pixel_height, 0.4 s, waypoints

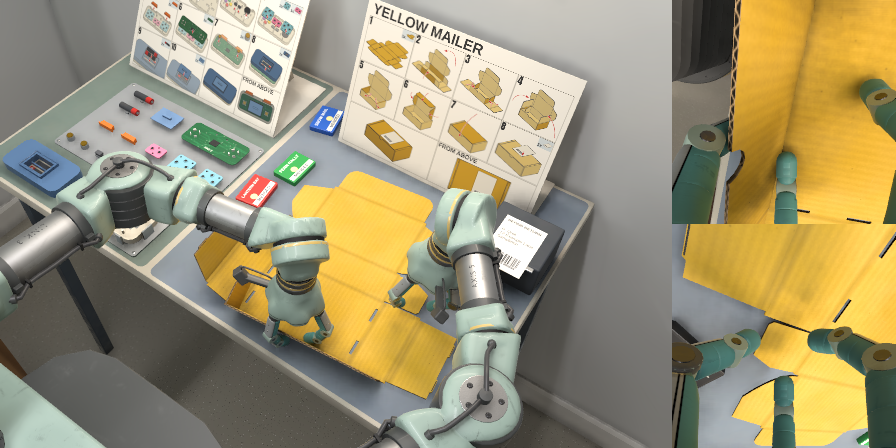R 132 966 634, -19 97 12, -82 -23 52, 44, tips 0 -30 147, 26 15 147, -26 15 147. L -73 1000 580, -9 100 -3, -20 1 98, 60, tips 0 71 147, 14 -8 146, -24 -11 143. Base. Camera 1015, 0 78 63, 100 0 0

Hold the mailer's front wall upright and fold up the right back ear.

R413295020500493500499t500500500i500500500m500500500 L289337004494499502516t500501500i500500500m489476503 B500500500
